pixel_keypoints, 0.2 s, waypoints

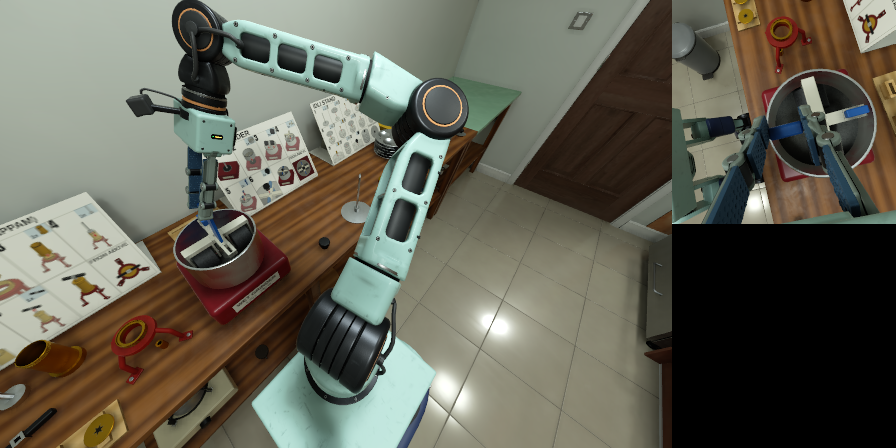R -275 -40 454, -32 83 46, -72 -53 45, 37. Base. Camera 673, 0 -66 -75

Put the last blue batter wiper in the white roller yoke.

R371395524374487523363472512
